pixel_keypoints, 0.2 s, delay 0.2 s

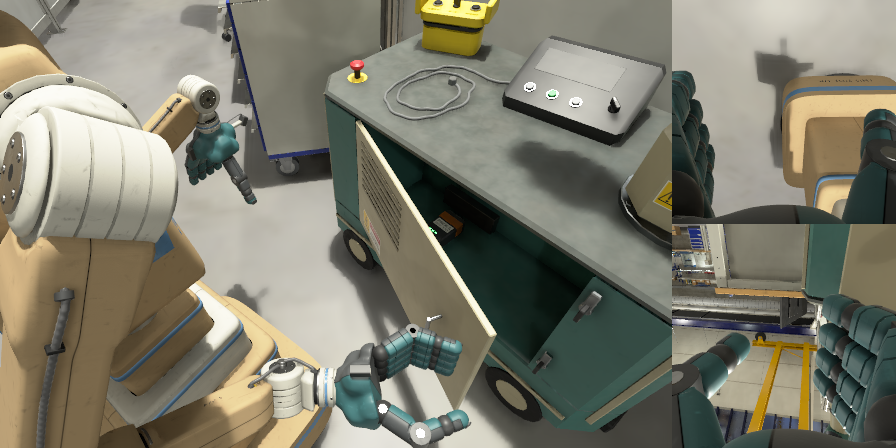R 178 261 645, 100 -3 -7, 2 -75 66, 69, tips 0 -49 180, 43 46 183, 14 46 183, -14 46 183, -43 46 183. L -305 -115 1118, 4 69 72, 78 43 -45, 156, tips 0 97 180, 43 -93 183, 14 -93 183, -14 -93 183, -43 -93 183. Camera 1303, -7 -65 -75

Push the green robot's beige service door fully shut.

R535750533612795532603709534t500499500i500500500m500500500r500500500l500500500 L382401526413472523372435522
